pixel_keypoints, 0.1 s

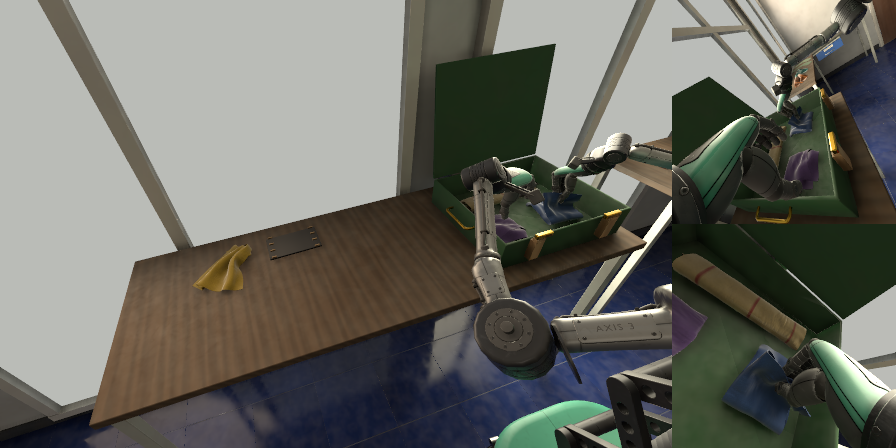R 716 -82 1012, 11 84 53, -24 -50 83, 0, tips 14 40 124, 22 50 126, 4 49 126, -12 47 122, -27 49 109. L 452 -50 794, 35 58 73, -73 66 -18, 65, tips 15 -6 124, 21 -87 125, 4 -87 125, -12 -87 122, -28 -90 109. Base. Camera 700, -8 -77 -63

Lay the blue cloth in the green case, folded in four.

R727408513720462511715458511t504528487i497482492m501491495l500500500 L680419500665487499689452500t500500500i500500500r500500500l500501500 B500500500
